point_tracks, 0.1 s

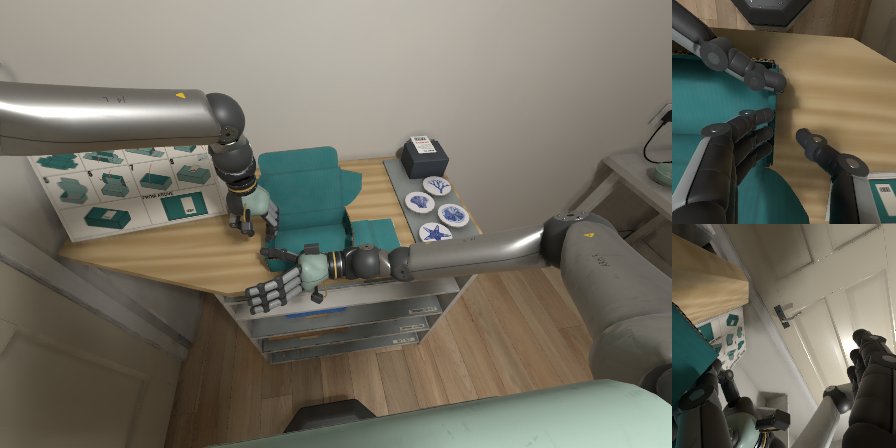R -163 105 572, -99 10 -7, 11 48 -87, 126, tips 0 -82 141, 23 82 142, 0 82 142, -23 82 142. L -192 17 672, 1 64 77, -99 10 -8, 26, tips 0 23 145, 23 -20 147, 0 -21 147, -23 -21 147. Base. Head -8 50. Camera 609, 0 -64 -77
0: (314.9, 266.1, 0.581)
1: (263.4, 252.5, 0.636)
2: (253.5, 296.5, 0.509)
3: (0.000, -0.082, 0.141)
4: (0.023, 0.082, 0.142)
5: (0.000, 0.082, 0.142)
6: (-0.023, 0.082, 0.142)
10: (246.0, 195.3, 0.580)
11: (249.2, 230.6, 0.670)
12: (267.7, 228.8, 0.673)
13: (0.000, 0.023, 0.145)
14: (0.023, -0.020, 0.147)
15: (0.000, -0.021, 0.147)
16: (-0.023, -0.021, 0.147)
base: (0.000, 0.000, 0.000)
head: (-0.141, 0.871)

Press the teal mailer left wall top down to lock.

0: (316.7, 268.6, 0.591)
1: (266.6, 257.4, 0.651)
2: (256.3, 297.2, 0.519)
3: (0.000, -0.098, 0.130)
4: (0.023, 0.082, 0.143)
10: (246.8, 197.4, 0.585)
11: (249.8, 232.1, 0.676)
12: (268.2, 230.3, 0.679)
14: (0.023, -0.021, 0.147)
head: (-0.140, 0.871)
